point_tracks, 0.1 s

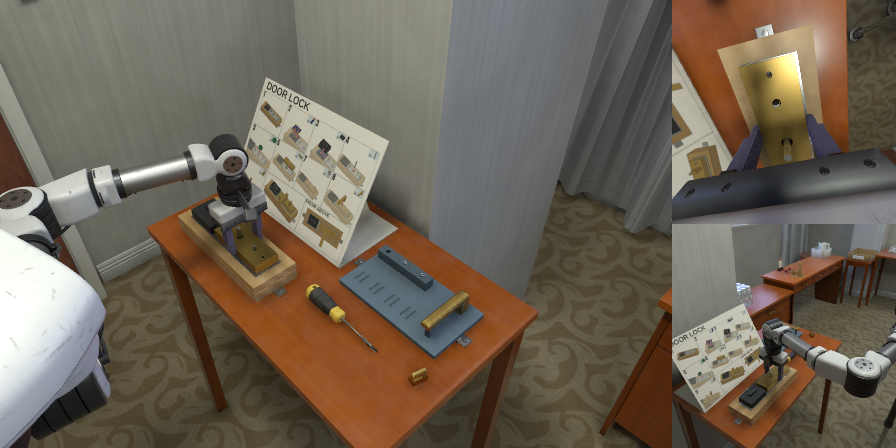R -198 38 1188, 3 76 65, -75 45 -48, 58. Base. Camera 865, -4 -76 -65
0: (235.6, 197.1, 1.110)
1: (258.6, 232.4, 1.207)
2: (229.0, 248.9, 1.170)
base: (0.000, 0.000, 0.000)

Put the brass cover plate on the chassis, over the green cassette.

0: (235.5, 197.1, 1.110)
1: (260.8, 231.1, 1.210)
2: (226.6, 250.2, 1.166)
